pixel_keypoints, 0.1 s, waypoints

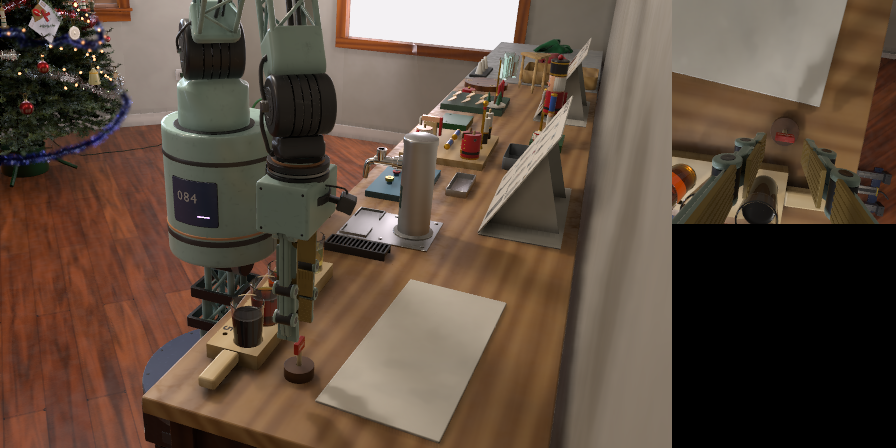R -63 145 1083, -4 91 41, -34 38 -86, 48. Camera 1489, 4 -91 -41

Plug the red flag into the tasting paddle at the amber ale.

R459567514466652509451681517
